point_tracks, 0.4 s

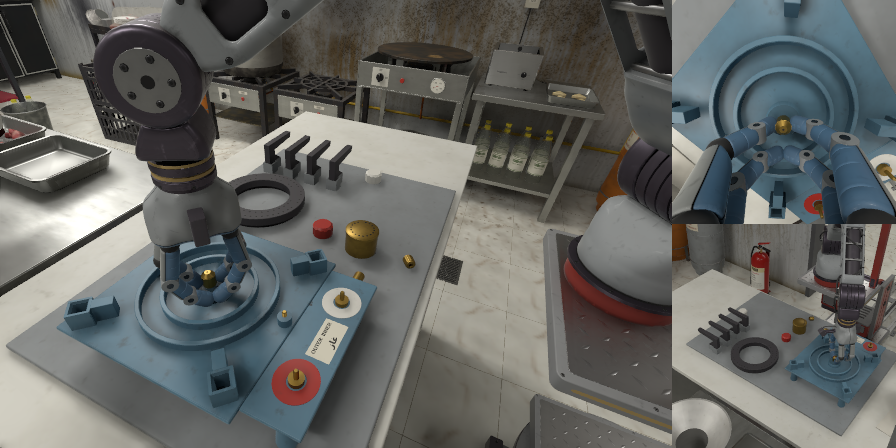R -156 75 437, -5 81 59, 90 -22 38, 12, tips 18 -14 147, 18 14 147, -18 6 144, -18 -7 144. Base. Camera 417, 4 -80 -59
0: (191.1, 202.6, 0.367)
1: (196.4, 287.4, 0.431)
2: (222.9, 280.0, 0.443)
3: (0.018, -0.014, 0.147)
4: (0.018, 0.014, 0.147)
5: (-0.018, 0.006, 0.144)
6: (-0.018, -0.007, 0.144)
base: (0.000, 0.000, 0.000)

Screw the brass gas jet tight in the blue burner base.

0: (204.6, 195.7, 0.377)
1: (213.8, 286.1, 0.433)
2: (226.6, 267.2, 0.461)
3: (0.018, -0.016, 0.147)
4: (0.018, 0.016, 0.147)
5: (-0.018, 0.007, 0.144)
6: (-0.018, -0.009, 0.144)
